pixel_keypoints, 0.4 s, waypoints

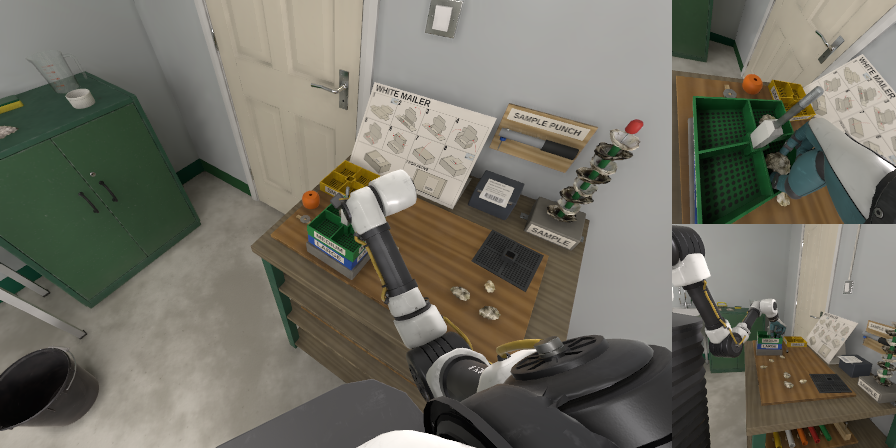R 79 -2 775, 0 67 74, -13 -73 67, 16, tips 15 24 125, 15 66 126, 7 45 62, -11 42 56, -22 42 51. Base. Head -24 49. Camera 694, 0 -65 -76

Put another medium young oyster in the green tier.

R533446505530503511528495498t499500500i500499500m500500500r500500500l500500500 B500500500
